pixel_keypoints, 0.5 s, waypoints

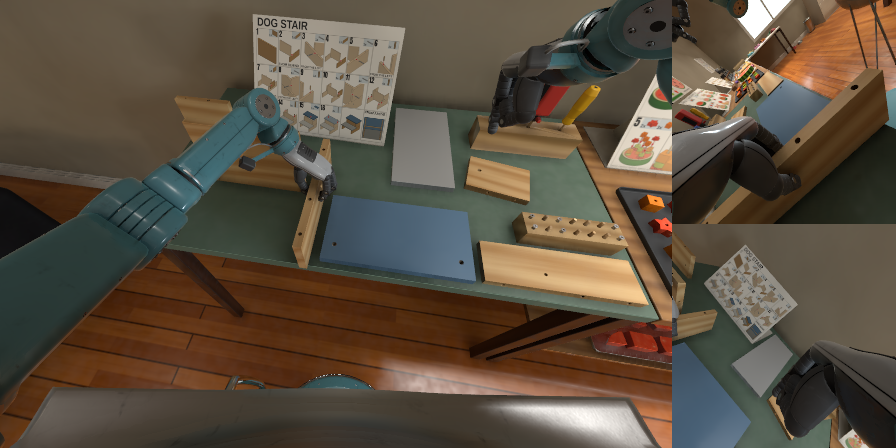R 246 -150 419, 0 56 83, 2 -83 56, 0, tips 21 44 80, 18 48 125, 6 44 75. L -46 -70 644, 1 56 83, -98 -16 11, 12, tips 15 -30 124, 21 -58 125, 5 -57 125. Base. Camera 1367, 0 -56 -83

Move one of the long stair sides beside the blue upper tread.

R708223498t500500500i499500500m500500500 L476399506475455504485457506t499501500i500500500m500500500 B500500500
